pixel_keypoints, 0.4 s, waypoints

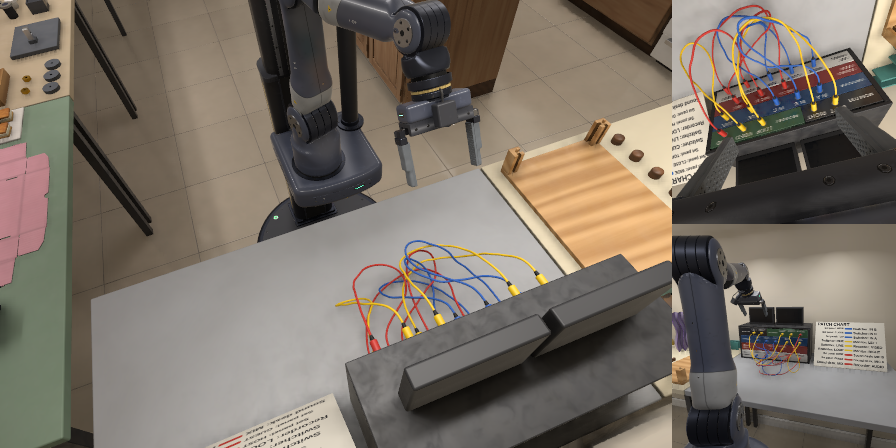R 184 -95 704, 25 90 35, 94 -32 14, 110. Base. Camera 886, -6 -58 -82

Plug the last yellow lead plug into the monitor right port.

done
